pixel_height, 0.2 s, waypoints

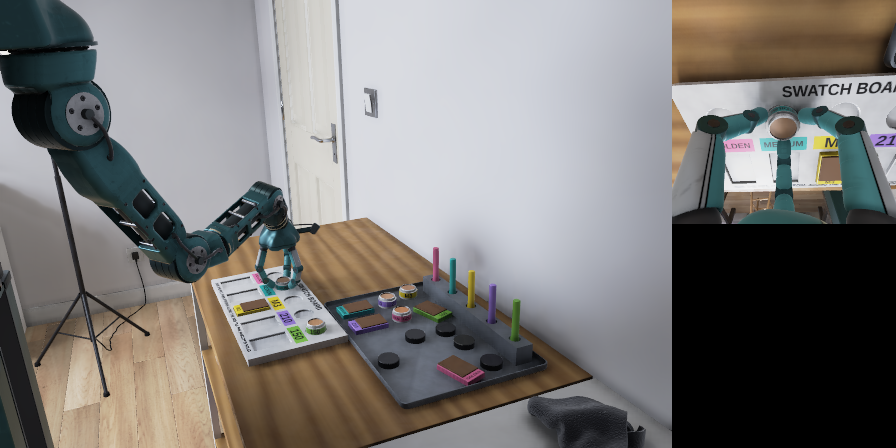R -162 580 1292, 0 100 0, -20 0 -98, 41, tips 0 -30 152, 24 14 152, -25 14 153. Base. Camera 618, -2 32 95, 100 6 0

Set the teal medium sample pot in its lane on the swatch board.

R288274055500503500511t500492500i507504500m492504500 B500500500
